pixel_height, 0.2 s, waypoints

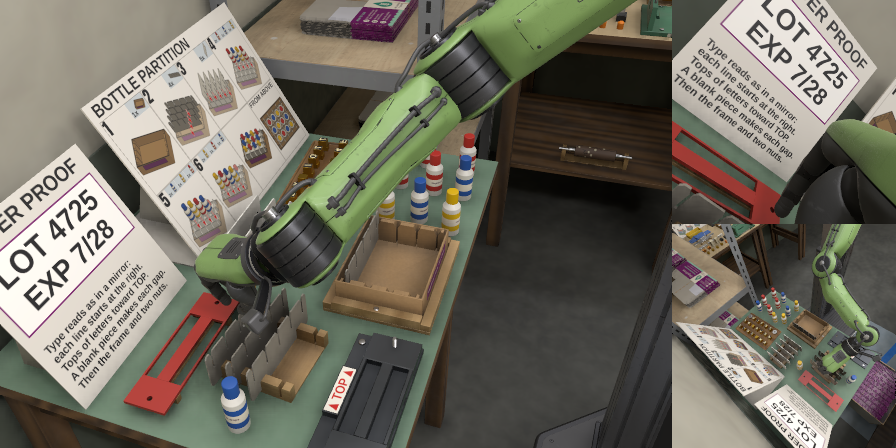R -162 598 601, -4 96 28, -84 -18 51, 3, tips 15 34 124, 16 60 125, 6 44 74, -10 40 66. Base. Camera 688, -3 62 78, 100 5 0

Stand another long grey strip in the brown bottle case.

R235311072497499499499t500500500i500500500m500500500r500500500 B500500500
